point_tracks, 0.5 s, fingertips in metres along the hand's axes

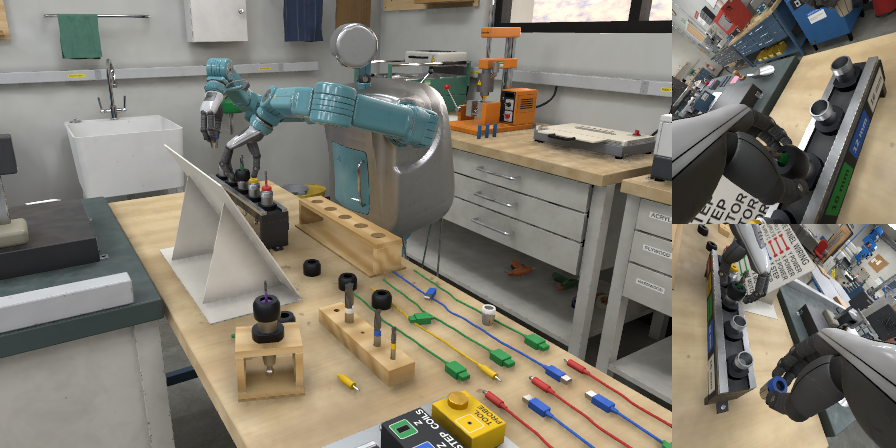R -378 -269 1677, 0 94 34, -26 33 -91, 17, tips 16 32 123, 24 63 125, 7 64 125. L -258 -139 1501, 1 94 33, 100 -1 0, 45, tips 15 -17 124, 23 -77 125, 7 -77 126. Base. Camera 521, 0 -94 -34
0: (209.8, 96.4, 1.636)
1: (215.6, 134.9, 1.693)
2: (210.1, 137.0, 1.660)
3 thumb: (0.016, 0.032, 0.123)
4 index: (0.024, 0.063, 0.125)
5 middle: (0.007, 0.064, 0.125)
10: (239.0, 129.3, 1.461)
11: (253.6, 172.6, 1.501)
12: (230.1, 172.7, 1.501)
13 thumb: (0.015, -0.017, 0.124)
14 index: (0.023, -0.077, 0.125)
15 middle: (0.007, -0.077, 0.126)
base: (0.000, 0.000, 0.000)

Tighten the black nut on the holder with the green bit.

0: (209.9, 96.3, 1.637)
1: (214.6, 135.2, 1.687)
2: (211.3, 136.5, 1.667)
3 thumb: (0.019, 0.054, 0.115)
4 index: (0.021, 0.050, 0.120)
5 middle: (0.006, 0.055, 0.122)
10: (239.0, 128.9, 1.463)
11: (248.9, 169.8, 1.529)
12: (234.1, 174.8, 1.476)
13 thumb: (0.015, -0.016, 0.124)
14 index: (0.023, -0.077, 0.126)
